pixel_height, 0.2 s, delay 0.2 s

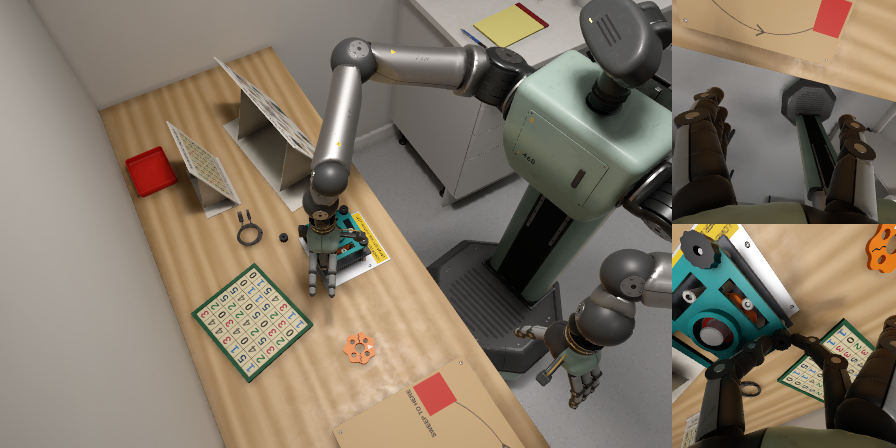R -65 1101 563, 0 100 -5, -7 -5 -100, 20, tips 0 -23 145, 23 103 128, 0 15 148, -23 103 129. L 368 946 255, 0 100 0, -61 0 80, 126, tips 0 76 145, 23 -74 147, 0 -74 147, -23 -74 147. Base. Camera 1222, -3 86 51, 100 4 0

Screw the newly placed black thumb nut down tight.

R324256120500607500485t500507499i500500500m500495495r500501499 L550361276500500500500 B500500500
